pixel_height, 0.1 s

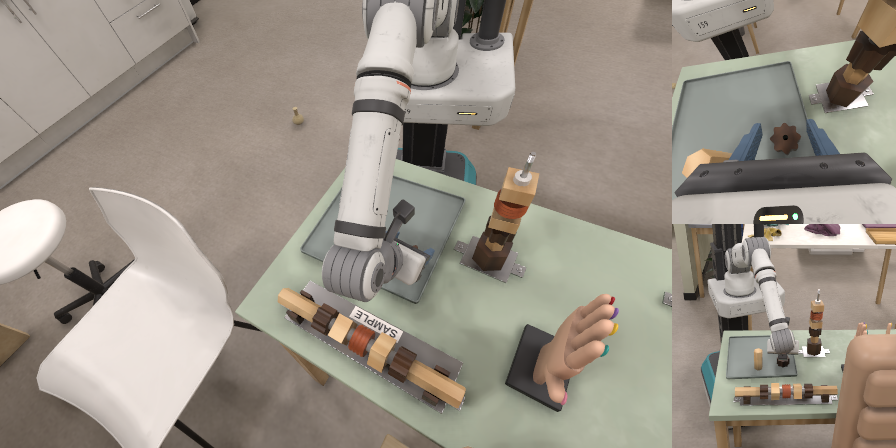R 57 590 346, 43 71 57, 80 0 -60, 63. Camera 656, -12 82 57, 99 14 0

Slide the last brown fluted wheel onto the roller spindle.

R409245063500498500500
